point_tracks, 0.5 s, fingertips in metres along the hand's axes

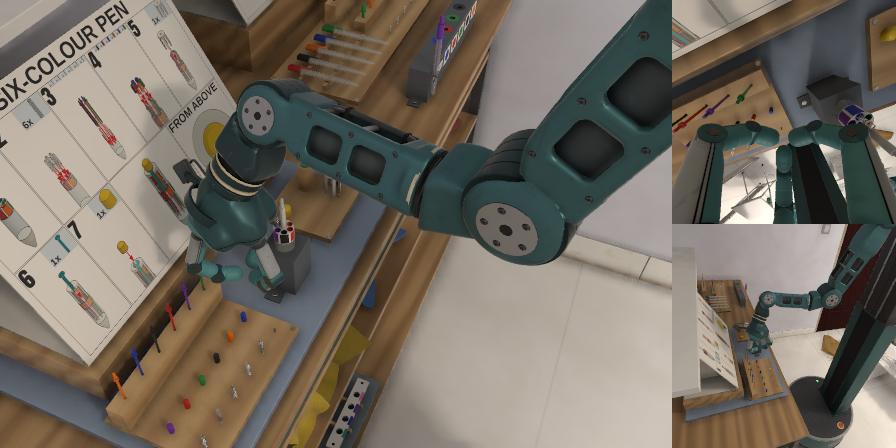R -106 63 848, 9 69 72, 97 -23 10, 13, tips 0 -15 136, 13 7 136, -12 7 136. Base. Camera 760, 0 -69 -73
0: (229.4, 205.9, 0.761)
1: (235.7, 277.5, 0.846)
2: (261.8, 271.3, 0.849)
3 thumb: (0.000, -0.015, 0.136)
4 index: (0.013, 0.007, 0.136)
5 middle: (-0.012, 0.007, 0.136)
base: (0.000, 0.000, 0.000)

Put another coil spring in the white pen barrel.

0: (247.6, 266.2, 0.755)
1: (245.8, 335.3, 0.836)
2: (269.6, 323.0, 0.848)
